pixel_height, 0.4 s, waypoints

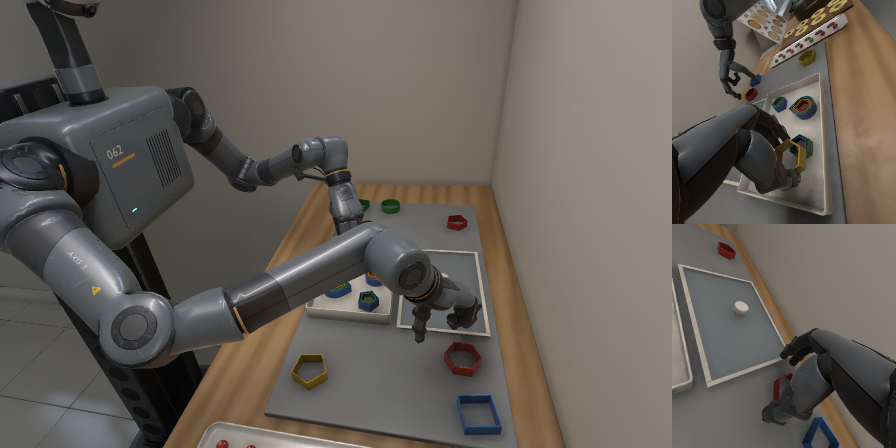R 146 530 484, -1 100 0, 91 1 41, 75, tips 17 1 124, 28 92 125, 6 92 125, -13 40 66. L -23 529 782, 0 100 0, -33 0 94, 43, tips 17 -16 123, 26 -75 124, 6 -75 125, -13 -42 57. Base. Camera 606, -5 53 85, 100 9 0

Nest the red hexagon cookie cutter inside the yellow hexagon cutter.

R462340068500517499500t500500500i500500500m500500500r500500499 L342247071500501500486t501489498i500505499m500506499r500501500 B500500501
